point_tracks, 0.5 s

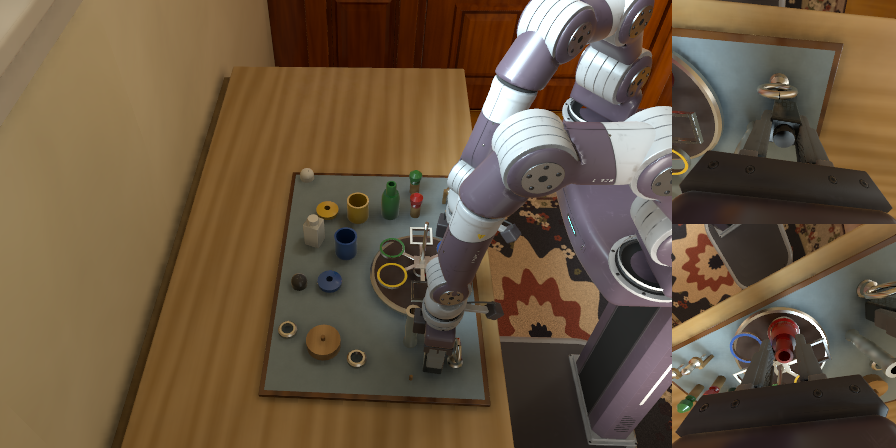R 237 74 1204, 3 66 75, -31 72 -62, 32. L 184 236 1128, 3 66 75, -17 74 -65, 35. Base. Camera 1873, -3 -66 -75
0: (462.9, 220.2, 1.114)
1: (457.6, 250.8, 1.220)
2: (452.7, 270.9, 1.188)
10: (440.7, 314.9, 1.038)
11: (433.3, 363.8, 1.110)
12: (435.2, 337.6, 1.146)
base: (0.000, 0.000, 0.000)

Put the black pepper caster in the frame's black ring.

0: (463.7, 194.3, 1.091)
1: (458.0, 227.8, 1.197)
2: (453.4, 247.7, 1.164)
10: (446.8, 289.4, 0.998)
11: (439.0, 338.3, 1.074)
12: (440.2, 318.8, 1.101)
